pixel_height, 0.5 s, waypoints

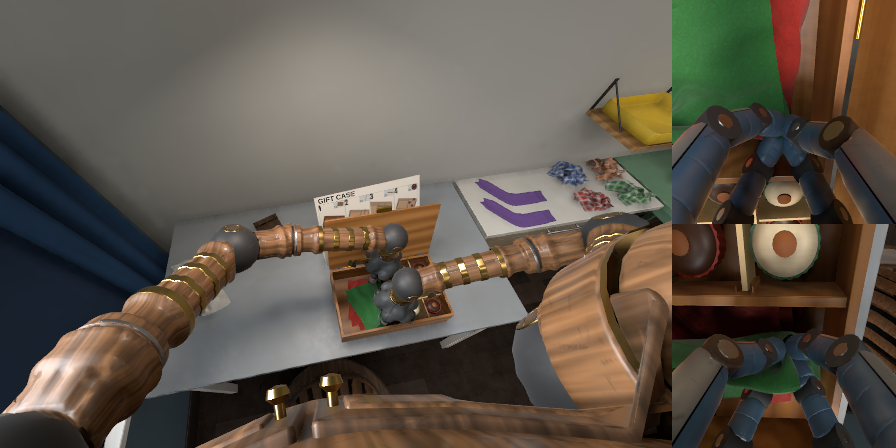R 180 923 258, -1 100 3, -56 2 -83, 3, tips 0 -11 179, 14 0 180, 1 12 180, -15 2 179. L 155 916 395, -1 100 5, -83 -4 56, 0, tips 0 9 180, 13 3 177, 0 -11 179, -11 -2 180. Base. Camera 1007, 0 83 56, 100 0 0

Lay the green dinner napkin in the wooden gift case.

R387310083500500500538t500480500i516499498m499520499r484498500 L377274082500500500534t500519499i515497502m500483500r483502498 B500500500
